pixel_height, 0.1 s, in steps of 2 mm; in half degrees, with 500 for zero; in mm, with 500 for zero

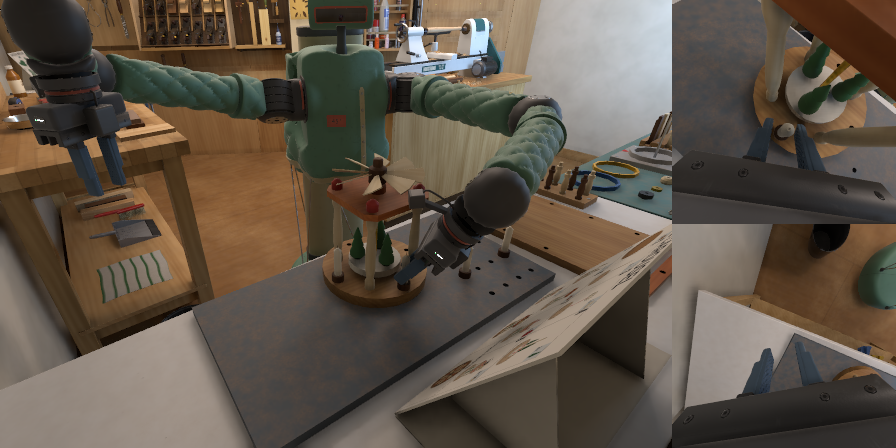R -350 218 513, 0 100 0, 33 0 94, 31. L 118 408 534, -52 81 26, 44 0 90, 31. Camera 1287, -1 50 87, 100 2 0

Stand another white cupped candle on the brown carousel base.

R105181534 L417269442500487500500
